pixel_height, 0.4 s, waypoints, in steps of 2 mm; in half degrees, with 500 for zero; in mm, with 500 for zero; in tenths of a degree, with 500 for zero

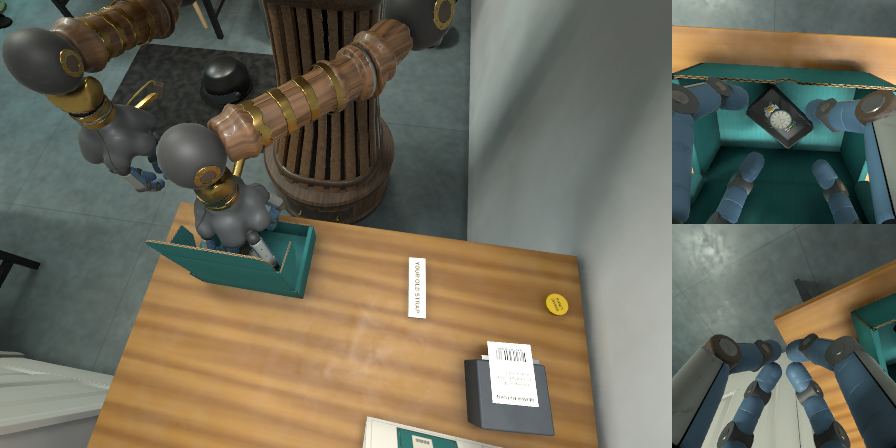R -399 593 368, 0 100 -1, 17 -1 -99, 15, tips 0 -17 179, 17 0 179, 0 17 179, -17 0 179. L -195 631 239, 0 100 -1, 78 1 62, 68, tips 0 42 179, 60 0 179, 0 -45 179, -60 0 179. Base. Camera 1531, -3 92 39, 100 4 0

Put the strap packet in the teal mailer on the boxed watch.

R157173469500500500499t500500500i500500501m500500500r499500500 L278206462501515500499t500501500i500500500m500500500r500500500 B500500500
